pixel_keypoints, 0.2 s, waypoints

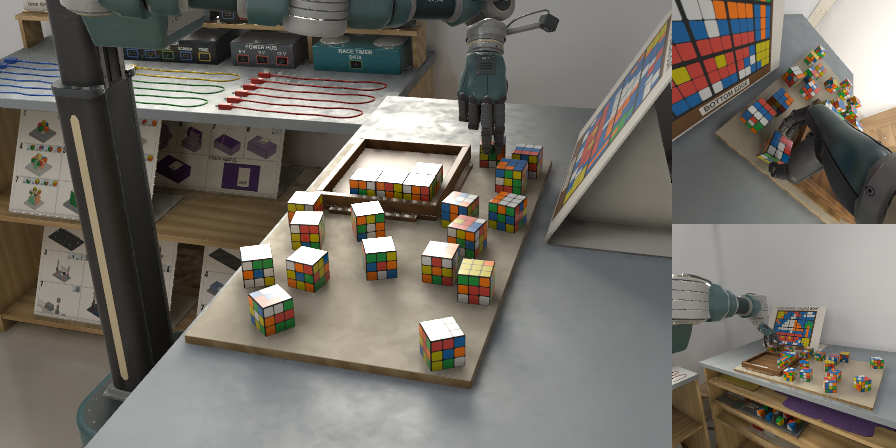R 258 -141 1554, 6 89 45, -17 46 -87, 51, tips 15 14 124, 24 80 125, 6 80 126, -10 40 66, -21 39 60. Base. Camera 657, -6 -89 -46

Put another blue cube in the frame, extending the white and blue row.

R656269501655362498654383503t500505500i500495500m500495500r500500499l500500499 B500499500
